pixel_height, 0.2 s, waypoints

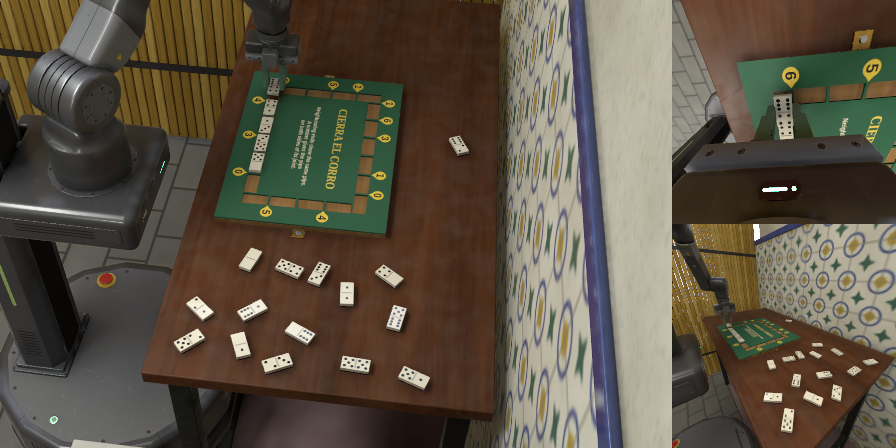R -114 1329 1577, 0 100 0, 99 0 -12, 23. Base. Camera 1373, 1 75 66, 100 -1 0

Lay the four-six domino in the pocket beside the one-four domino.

R274083043500500500492 B500500500
